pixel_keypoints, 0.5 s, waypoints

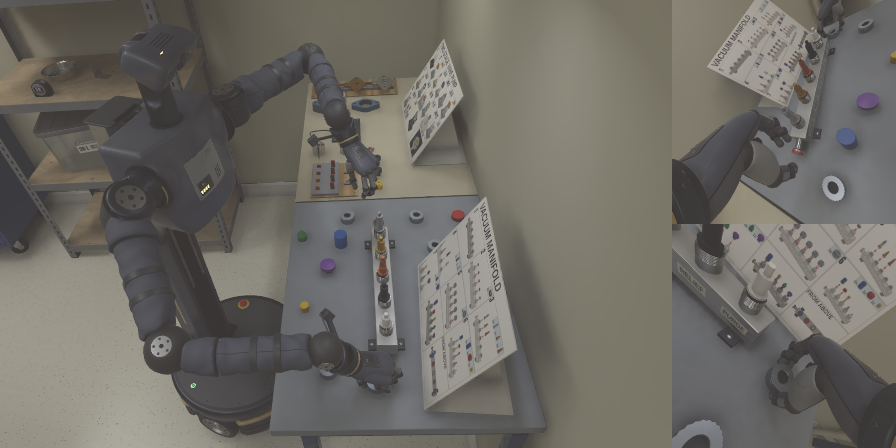R 93 360 1121, 7 72 69, 98 -18 9, 38, tips 15 19 124, 24 72 125, 6 73 125, -10 40 63, -21 39 57. L 71 -100 1404, 7 72 69, -64 -50 58, 32, tips 15 -23 124, 24 -70 126, 7 -70 125, -10 -40 66, -22 -39 60. Base. Camera 1062, -7 -72 -69

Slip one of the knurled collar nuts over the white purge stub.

R539655466531702470550697467t501517497i499491498m500492497r500501495l500501496 L522396500516440502530454498t500500500i500500500r500500500l501500499 B500500500
